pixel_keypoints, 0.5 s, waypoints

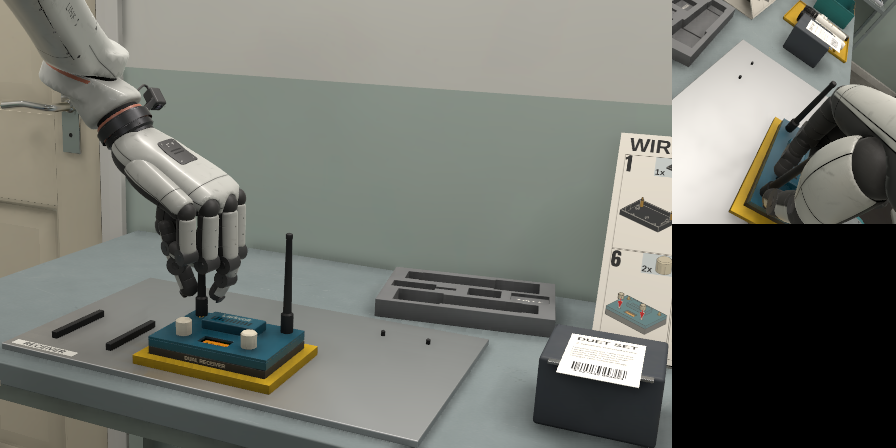R -161 72 1006, -1 95 30, 92 12 -37, 5, tips 21 47 177, 22 86 178, 9 62 105, -14 57 94, -30 56 84. Base. Camera 396, 4 -97 -24

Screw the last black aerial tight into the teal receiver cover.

R371445500356591487380586511t500500500i499500500m500500500r500500500l500500499 B500500500
